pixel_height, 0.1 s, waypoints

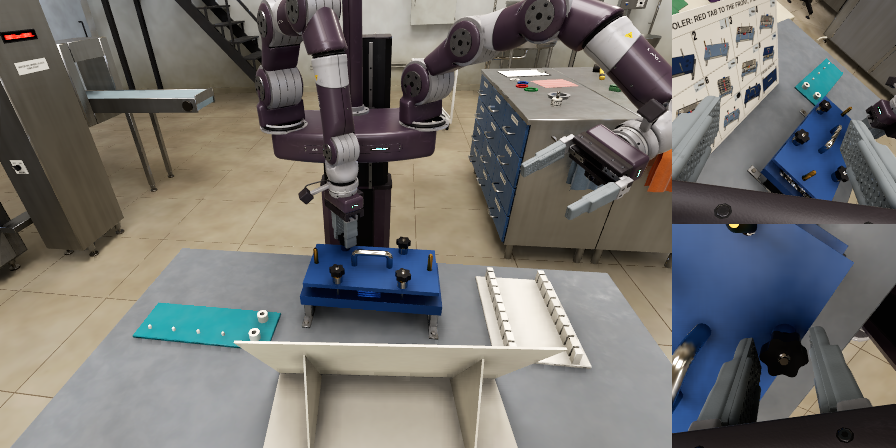R -1 504 761, 0 100 -1, -51 1 86, 39. L 328 279 541, -89 40 -21, -34 -29 90, 94. Base. Camera 651, -2 52 85, 100 4 0

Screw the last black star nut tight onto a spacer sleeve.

R344236147500423500461 L550186372500500500500
